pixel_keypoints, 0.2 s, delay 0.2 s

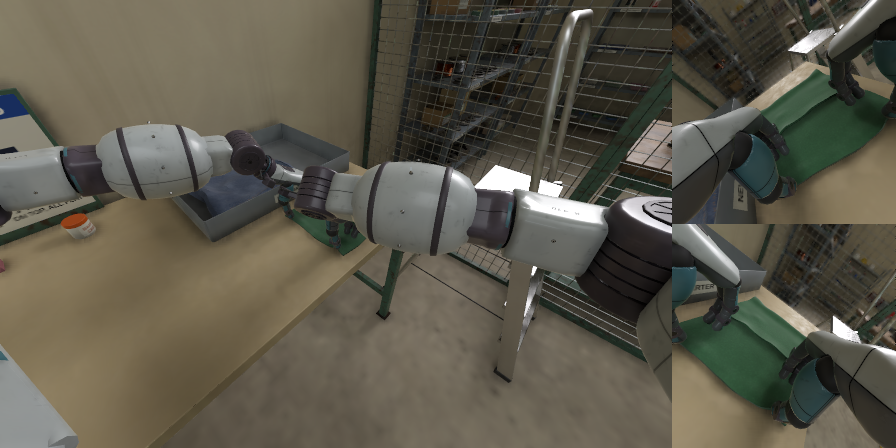R 21 34 705, 1 73 68, 59 -55 59, 40, tips 21 28 153, 30 88 155, 6 88 155. L -116 -46 797, 1 74 67, -74 46 -49, 39, tips 21 -28 153, 30 -88 155, 6 -88 155. Base. Head 29 41. Camera 1321, 0 -75 -66

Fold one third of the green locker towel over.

R507467502499529499514507505t500500500i500500500m500500500 L458427500453484497471469503t500501500i500500500m500500500 B500500500 E500500
